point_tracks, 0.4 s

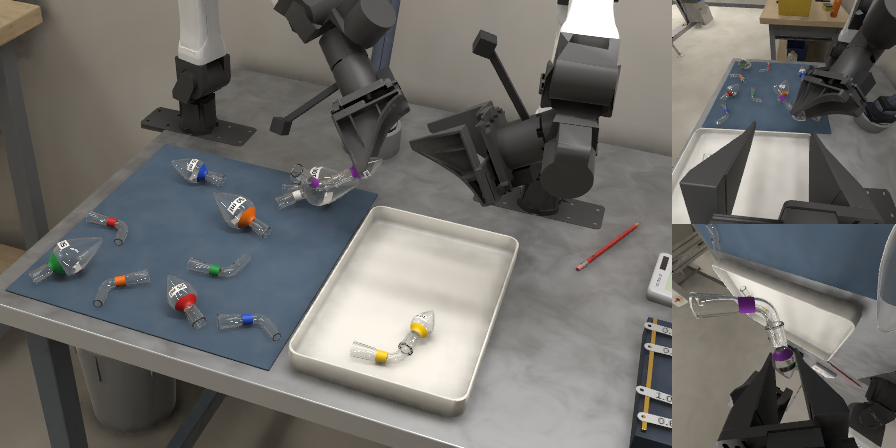R 35 -78 1182, 38 90 -24, 23 16 96, 28. L 116 -113 1079, -84 22 50, 39 -39 83, 70. Camera 738, 4 -81 -58
0: (327.9, 91.9, 1.211)
1: (356.6, 162.4, 1.159)
2: (363.7, 170.2, 1.205)
10: (516.6, 105.6, 1.019)
11: (437.5, 123.0, 1.117)
12: (415.9, 144.5, 1.042)

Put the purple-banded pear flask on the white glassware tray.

0: (333.4, 97.8, 1.189)
1: (353.1, 178.7, 1.158)
2: (367.4, 178.2, 1.190)
10: (542.2, 110.1, 1.013)
11: (456.2, 133.2, 1.103)
12: (442.4, 154.2, 1.025)
